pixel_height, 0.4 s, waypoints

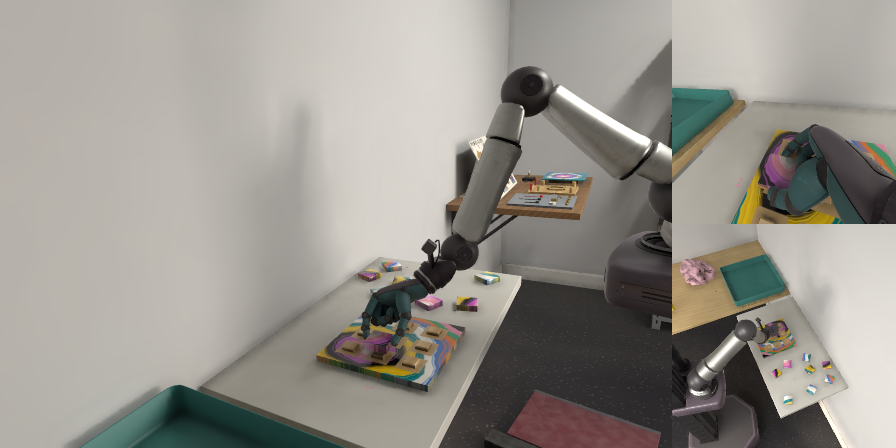R 62 467 838, -34 74 -58, -86 0 52, 29, tips 15 16 124, 15 76 125, 6 45 63, -10 43 56, -22 41 51. Camera 524, -2 26 96, 100 6 0

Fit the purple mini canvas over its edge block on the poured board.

R380342041498500501485t501515497i502485497m500500500r500500500l500500500
